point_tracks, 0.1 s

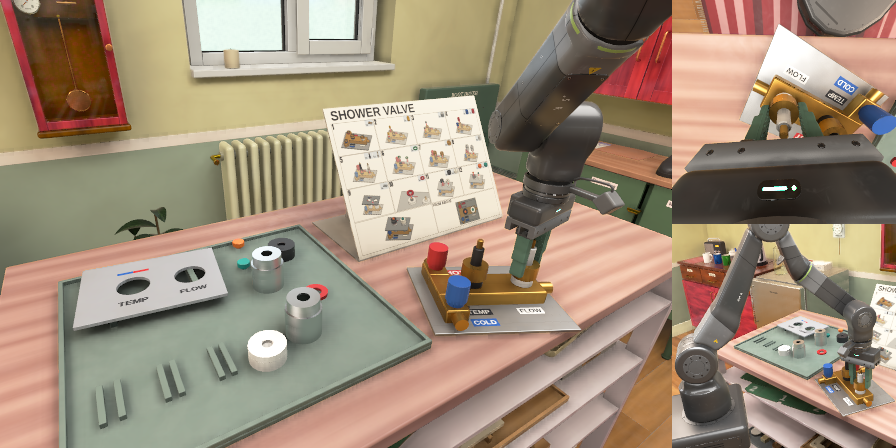R 313 66 669, -3 89 45, -79 26 -56, 40. Base. Camera 418, 3 -89 -45
0: (543.7, 195.9, 0.615)
1: (534.2, 257.5, 0.686)
2: (514.9, 268.8, 0.652)
base: (0.000, 0.000, 0.000)

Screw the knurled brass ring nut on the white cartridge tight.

0: (543.7, 196.4, 0.615)
1: (536.2, 257.2, 0.688)
2: (512.6, 269.9, 0.650)
